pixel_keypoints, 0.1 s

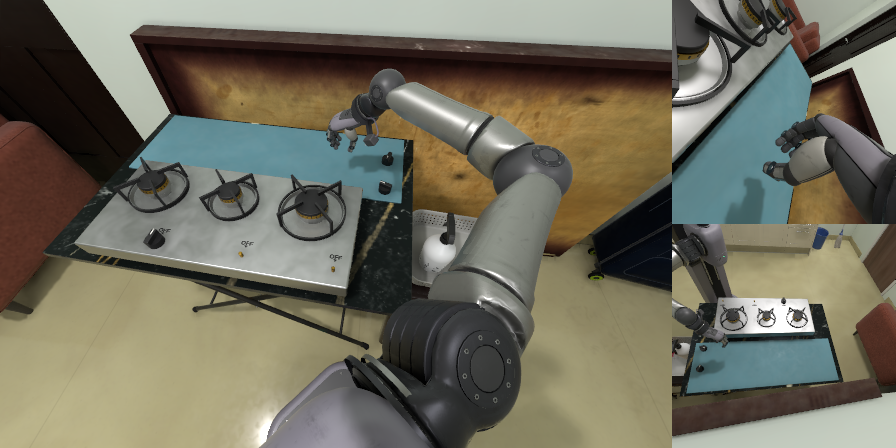R 19 -200 685, 8 44 89, -92 -31 23, 25, tips 13 21 105, 17 58 105, 4 58 105, -10 59 102. Base. Head -40 55. Camera 1293, 0 -57 -82

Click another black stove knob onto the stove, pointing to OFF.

R527326548536383540518376544t500499500i500500500m500500500r500501500 B500500500 E501500
